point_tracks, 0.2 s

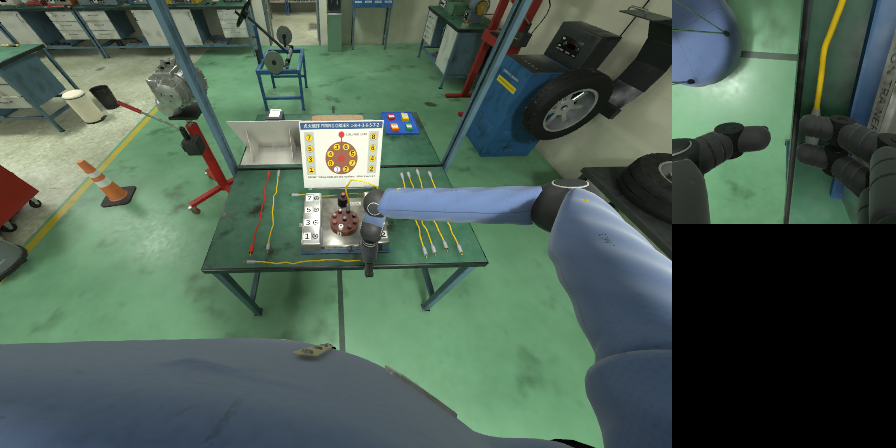R 131 174 964, 4 61 79, -2 -79 61, 25, tips 0 -24 158, 15 23 160, -15 23 160. Base. Head 20 53. Camera 1717, 0 -60 -80
0: (367.5, 249.0, 0.869)
1: (365.9, 268.3, 0.950)
2: (364.8, 258.9, 0.978)
3: (0.000, -0.024, 0.158)
4: (0.015, 0.023, 0.160)
5: (-0.015, 0.023, 0.160)
base: (0.000, 0.000, 0.000)
head: (0.355, 0.925)

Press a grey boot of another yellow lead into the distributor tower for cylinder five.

0: (367.4, 248.9, 0.870)
1: (365.9, 268.5, 0.950)
2: (364.7, 258.7, 0.979)
3: (0.000, -0.027, 0.158)
4: (0.015, 0.025, 0.160)
5: (-0.015, 0.025, 0.160)
